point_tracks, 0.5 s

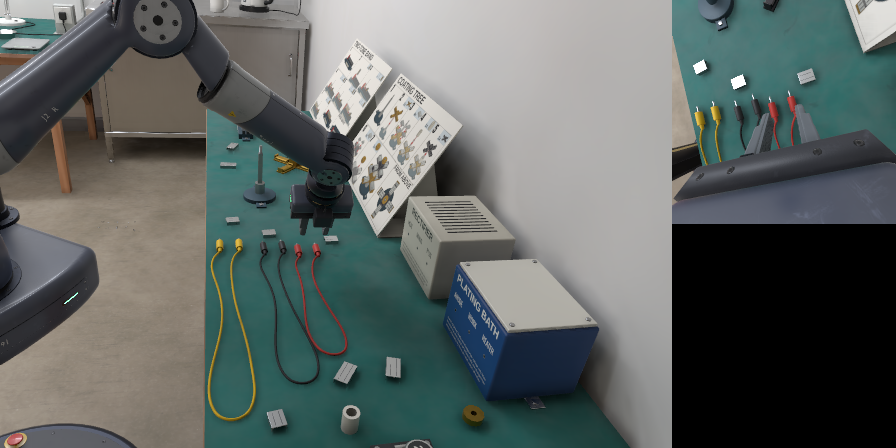R -43 8 1072, -16 51 84, 98 -1 19, 34. Base. Camera 604, 9 -87 -48
0: (321.9, 193.4, 0.971)
1: (299.8, 227.3, 1.067)
2: (326.6, 227.1, 1.078)
base: (0.000, 0.000, 0.000)

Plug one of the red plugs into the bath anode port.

0: (325.5, 213.8, 1.012)
1: (302.7, 244.5, 1.107)
2: (328.4, 243.7, 1.120)
